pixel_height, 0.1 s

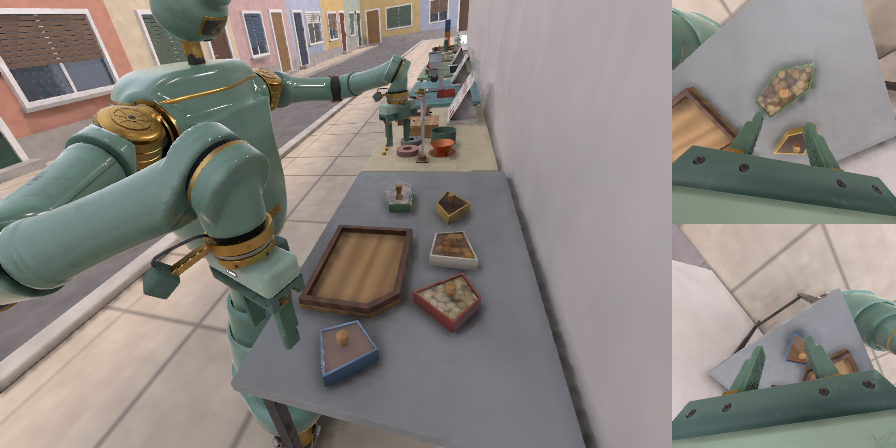R -123 305 273, -1 100 0, -78 -1 62, 55. L 164 330 1032, -1 100 1, 90 0 44, 55. Base. Camera 561, -7 52 85, 99 14 0

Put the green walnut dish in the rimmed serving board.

R276336234500500500500 L398145208500500500500 B500500500
